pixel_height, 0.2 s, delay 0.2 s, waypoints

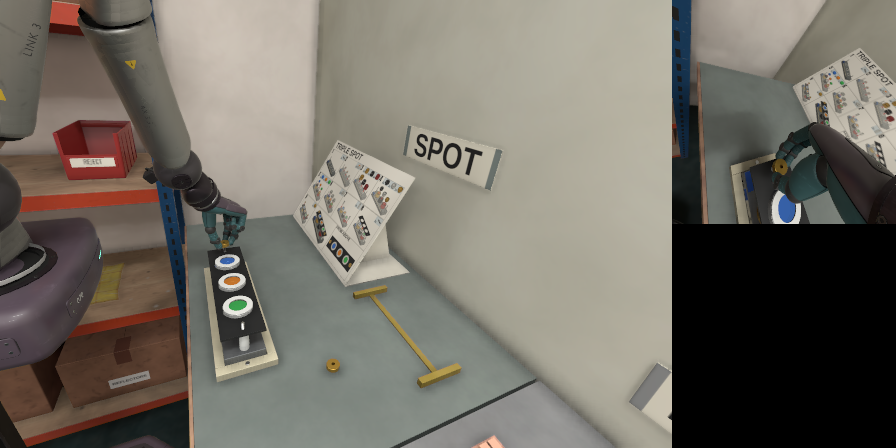R -239 371 646, 0 100 0, 36 0 93, 16, tips 15 31 124, 23 63 125, 6 62 125, -10 43 56, -22 42 51. Base. Camera 472, 3 43 90, 100 -7 0

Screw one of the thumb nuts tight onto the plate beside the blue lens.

R223244091500501500485t501513496i499493498m500494497r500499500l501499501 B501500500
